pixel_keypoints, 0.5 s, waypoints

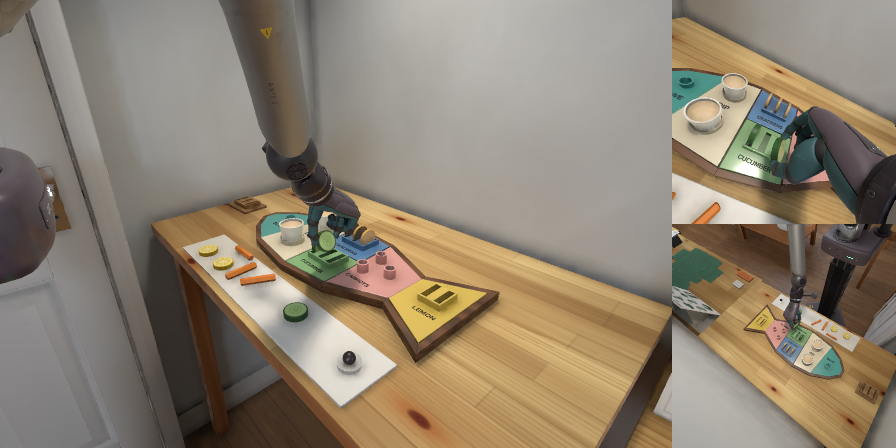R -19 25 735, -16 80 58, 77 -27 58, 23, tips 15 20 124, 15 72 126, 6 44 65, -10 42 58, -22 41 53. Base. Camera 413, -2 -91 -40

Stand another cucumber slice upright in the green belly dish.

R508450535487515556497509543t500508499i500493498m500500500r500500500l500500500 B500500500
